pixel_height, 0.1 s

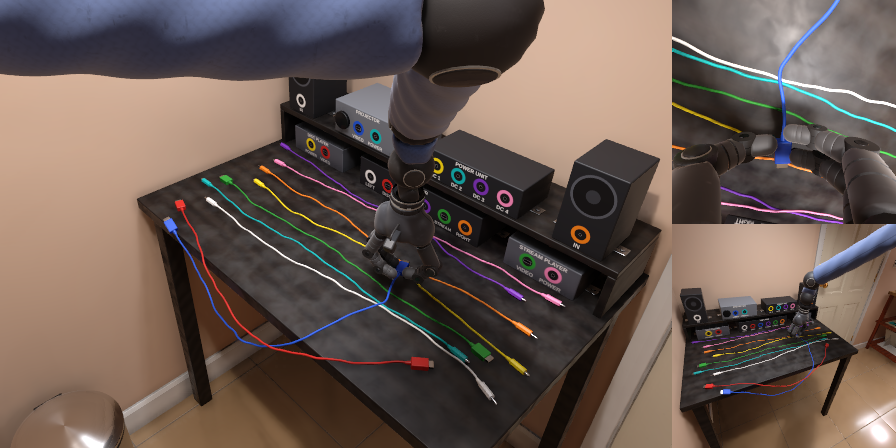R 131 738 832, 1 99 11, -87 -5 49, 10, tips 0 -19 158, 15 8 160, -15 18 160. Base. Camera 775, 1 60 80, 100 -1 0

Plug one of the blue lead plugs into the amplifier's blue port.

R395255037501508501490t500512493i500490495m500489495 B500500500
